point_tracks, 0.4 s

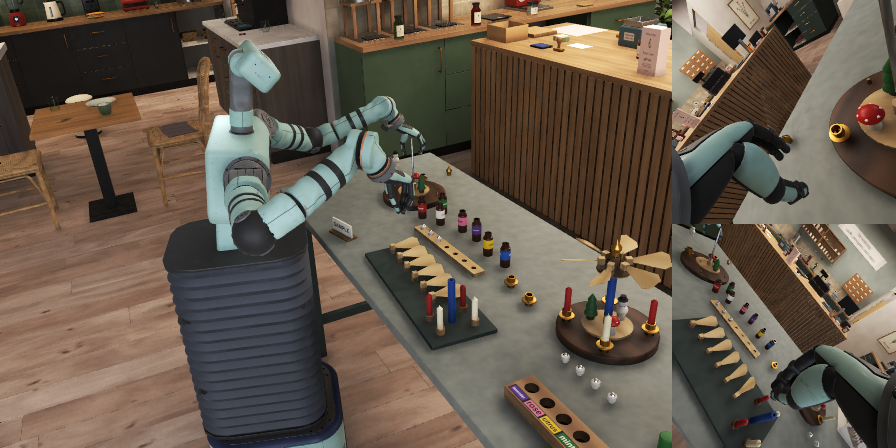R 148 -37 1423, 9 89 46, 86 -30 41, 0, tips 12 36 104, 18 44 105, 3 41 105. L 282 -265 2268, 10 89 45, -99 7 7, 42, tips 13 -12 105, 18 -67 105, 3 -66 105. Base. Camera 928, -10 -89 -45
0: (396.5, 158.9, 1.368)
1: (395.5, 208.5, 1.419)
2: (402.5, 206.0, 1.427)
3: (0.012, 0.036, 0.104)
4: (0.018, 0.044, 0.105)
5: (0.003, 0.041, 0.105)
10: (410.1, 119.9, 2.214)
11: (403.1, 151.9, 2.270)
12: (419.8, 150.6, 2.265)
13: (0.013, -0.012, 0.105)
14: (0.018, -0.067, 0.105)
15: (0.003, -0.066, 0.105)
base: (0.000, 0.000, 0.000)

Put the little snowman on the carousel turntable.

0: (396.5, 158.9, 1.368)
1: (395.5, 208.5, 1.419)
2: (402.5, 205.9, 1.427)
3: (0.013, 0.040, 0.103)
4: (0.018, 0.042, 0.104)
5: (0.003, 0.040, 0.104)
10: (399.6, 111.8, 2.293)
11: (393.3, 143.6, 2.342)
12: (408.6, 140.9, 2.353)
